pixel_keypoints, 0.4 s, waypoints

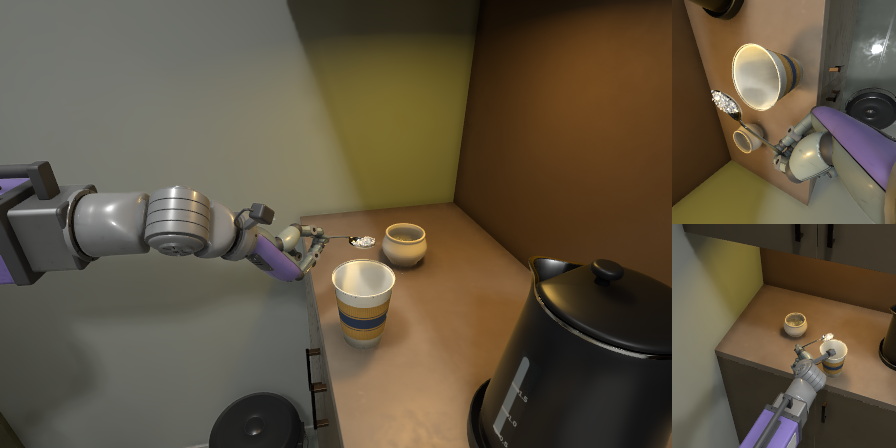R -29 23 599, 58 -38 72, 26 92 28, 0, tips 15 41 122, 24 52 120, 6 53 123, -8 29 64, -17 31 56. Camera 422, -2 -89 -46

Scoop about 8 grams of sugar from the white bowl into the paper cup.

R422588471473521477477541479t500509497i499495499m500497499r500500499l501500501
